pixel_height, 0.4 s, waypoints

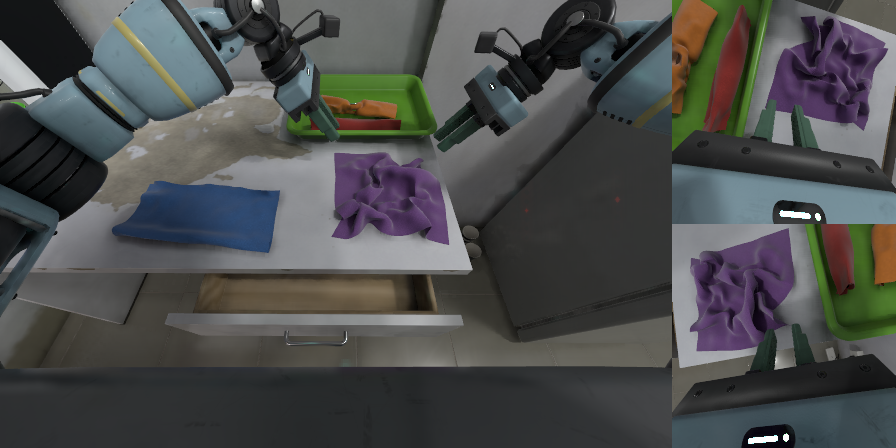R 211 307 394, -57 82 -1, 0 1 100, 23. L -8 291 406, 53 85 0, 1 0 -100, 23. Base. Head 0 57. Camera 498, 0 84 54, 100 0 0

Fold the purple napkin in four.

R435148168500500500500 L340131190500500498500 B500500500 E499499
